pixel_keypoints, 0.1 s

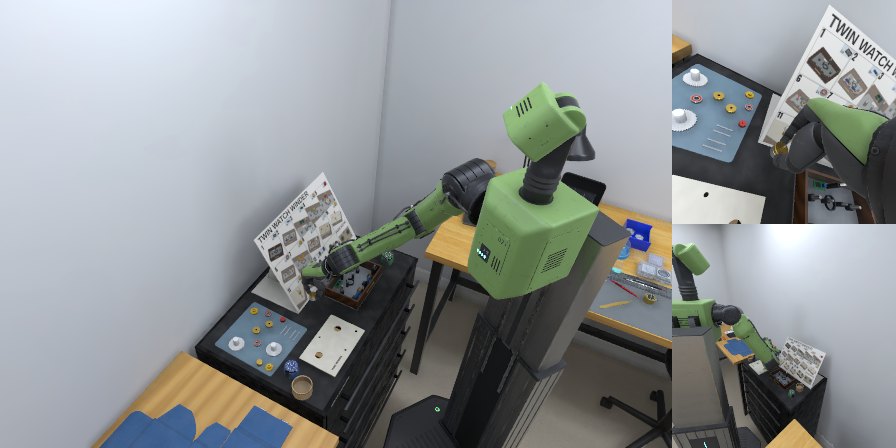R -72 218 1515, -3 80 60, -77 -40 50, 9, tips 15 31 124, 15 64 126, 7 45 63, -11 43 56. Base. Camera 2147, 2 -76 -66

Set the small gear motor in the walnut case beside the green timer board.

R488547518490591520485586517t501511497i502487497m500500500r500500500
